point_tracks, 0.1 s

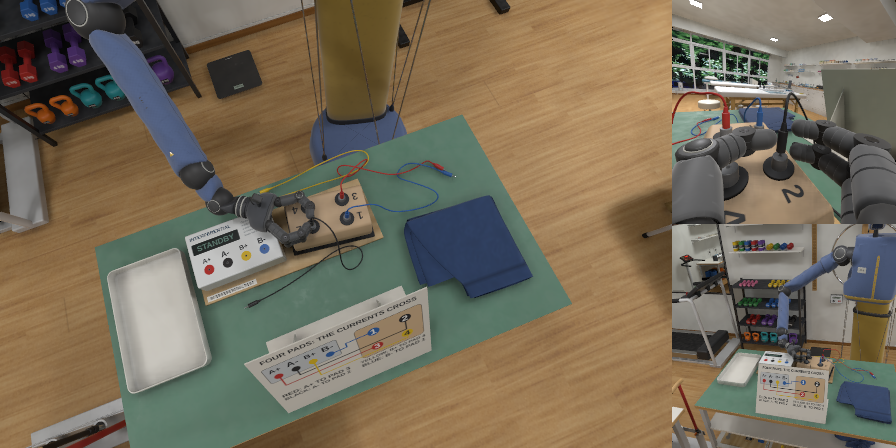R -65 -4 952, 97 22 -10, -24 91 -34, 15, tips 0 -20 159, 15 18 160, -15 18 160. Base. Camera 1047, -3 -30 -95
0: (268.3, 211.9, 0.963)
1: (312.4, 215.7, 0.958)
2: (309.0, 227.5, 0.946)
3: (0.000, -0.020, 0.159)
4: (0.015, 0.018, 0.160)
5: (-0.015, 0.018, 0.160)
base: (0.000, 0.000, 0.000)

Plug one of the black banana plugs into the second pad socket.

0: (267.7, 211.1, 0.958)
1: (312.1, 214.9, 0.953)
2: (308.7, 226.9, 0.941)
